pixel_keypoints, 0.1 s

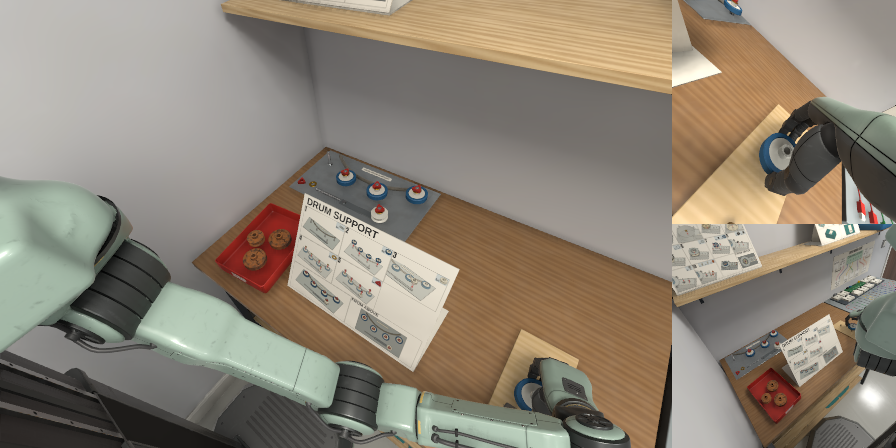R 414 356 681, 11 64 76, 49 -70 52, 66, tips 19 11 149, 31 97 150, 8 96 150, -13 49 72. Base. Camera 855, -10 -64 -76

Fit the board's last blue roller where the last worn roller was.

R725723476698775485704724474t500516499i499492499m500491499r500501498
